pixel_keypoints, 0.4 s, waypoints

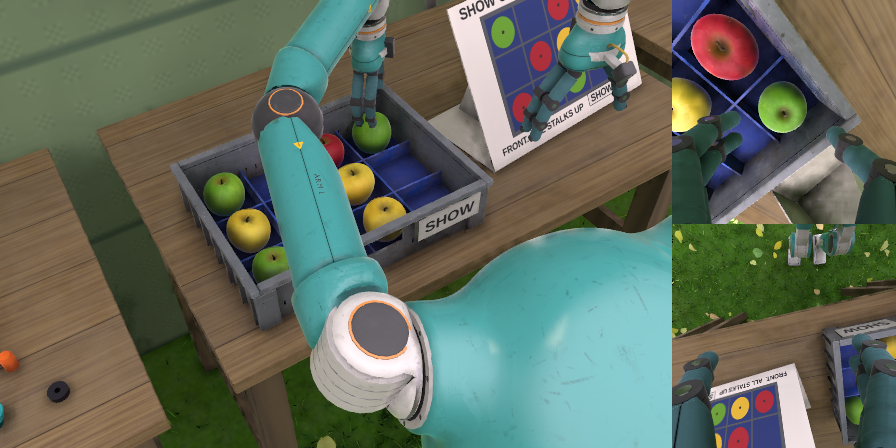R 348 -159 987, 6 69 72, -94 28 -19, 126, tips 0 -75 146, 12 74 147, -12 74 147. L 65 -220 1211, 9 63 78, 26 -77 59, 84, tips 0 51 145, 12 -50 147, -12 -50 147. Base. Camera 852, -6 -69 -72

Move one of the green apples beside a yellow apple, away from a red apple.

R755226500i500500500 L532237507540292505528347508t500497500i500502500m500502500
